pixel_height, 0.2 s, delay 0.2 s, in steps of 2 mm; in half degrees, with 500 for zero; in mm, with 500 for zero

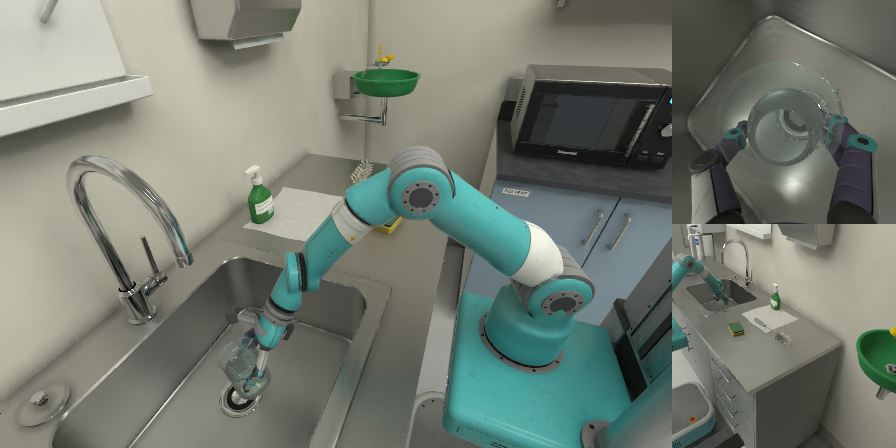R -188 580 350, -51 79 -35, -32 20 93, 62, tips 0 -40 122, 10 37 123, -10 36 123. Camera 1429, -1 57 82, 100 2 0

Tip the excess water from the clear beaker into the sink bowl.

R251366429488500471485t500524496i500480497m500480497
